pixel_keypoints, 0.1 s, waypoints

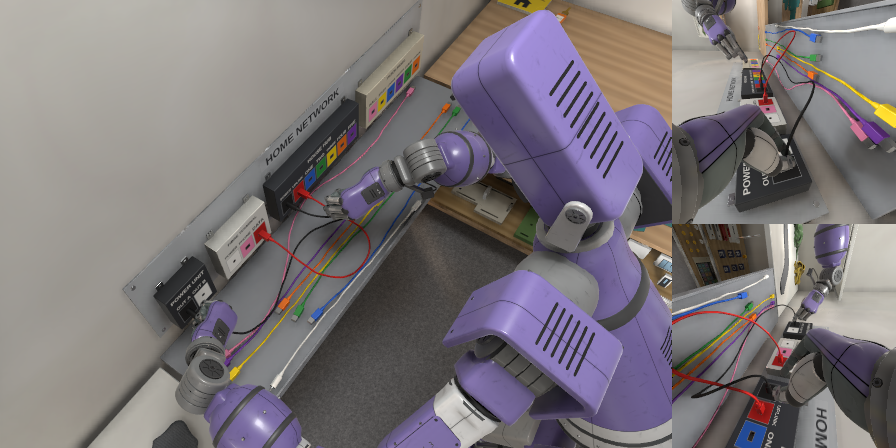R -6 -45 1138, -64 -3 77, -57 68 -45, 9, tips 15 30 124, 16 64 125, 7 43 74, -10 40 66. L -265 186 1050, -63 -5 77, -59 68 -44, 0, tips 17 -37 125, 16 -53 126, 6 -45 63, -10 -42 56. Base. Camera 1077, -3 -57 -82

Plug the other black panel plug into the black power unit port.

R536466504501462503494472505t500500500i500500500m500500499r500500499 L397658498362648495372632499t498508500i499489500m500502506r500503509 B500500500
